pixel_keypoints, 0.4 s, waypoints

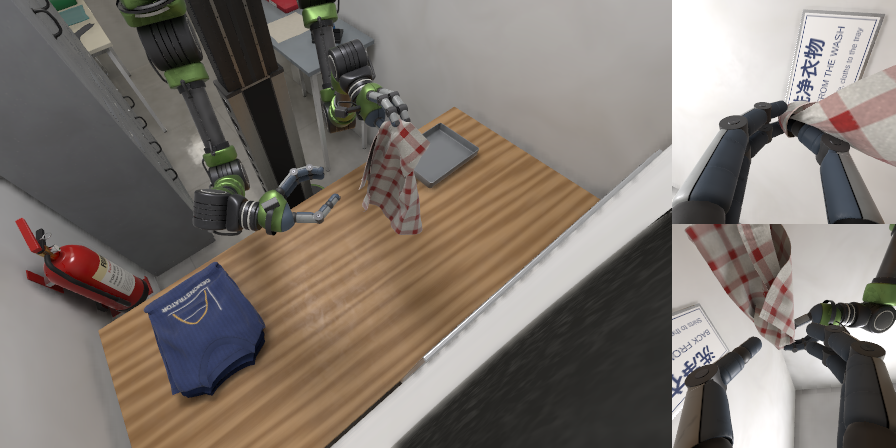R -24 -78 652, 87 -47 17, -50 -80 33, 49, tips 0 -34 146, 12 32 147, -12 32 147. L 119 -193 591, 36 56 -74, 17 74 65, 0, tips 0 4 145, 12 -5 147, -12 -2 146. Base. Camera 1049, -8 -52 -85

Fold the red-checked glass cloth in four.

R442493497500466501484433498t500500500i500500500m500500500 L534321500t500470480i500526485m500521487 B500500500
